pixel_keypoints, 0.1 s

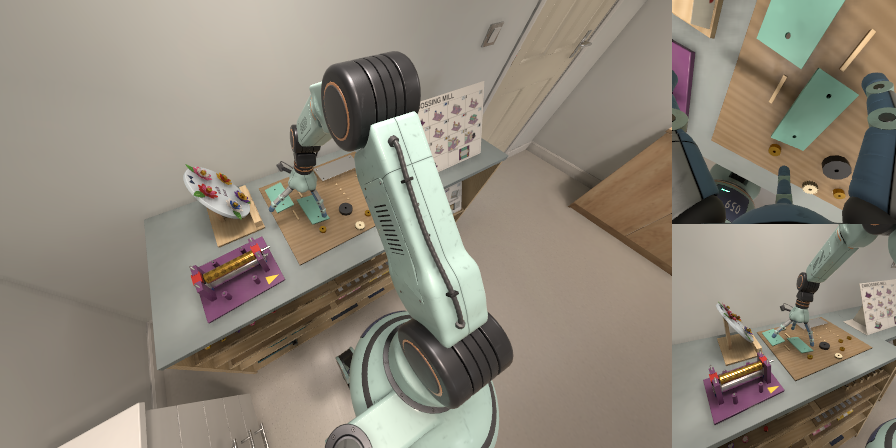R -123 -73 802, -16 64 76, 85 -31 43, 142, tips 0 -110 128, 81 47 141, -81 47 141. Base. Camera 691, 0 -57 -82

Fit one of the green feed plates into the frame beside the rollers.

R467433514t500500500i500500500m500500500
